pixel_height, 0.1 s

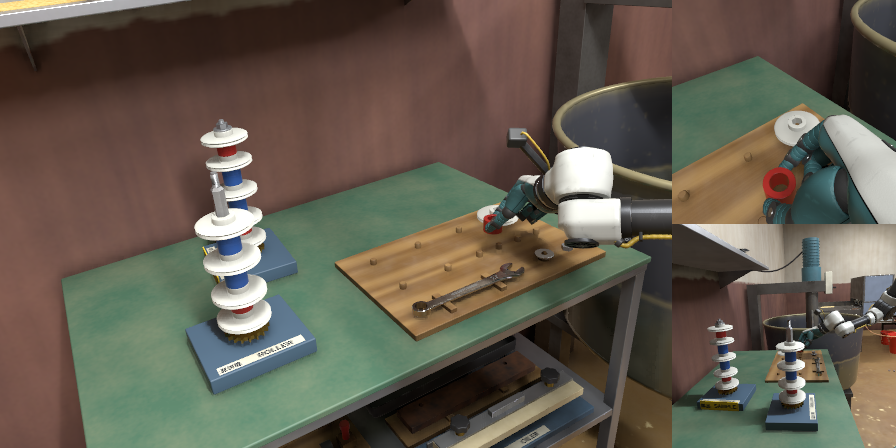R 231 469 874, -58 76 28, 43 0 90, 15, tips 15 27 124, 15 68 125, 6 45 63, -10 41 57, -22 41 52. Base. Camera 544, -5 46 89, 99 10 0

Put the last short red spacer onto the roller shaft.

R473205116500489500485t501516496i503483495m500500500r499501499l500501499 B500500500
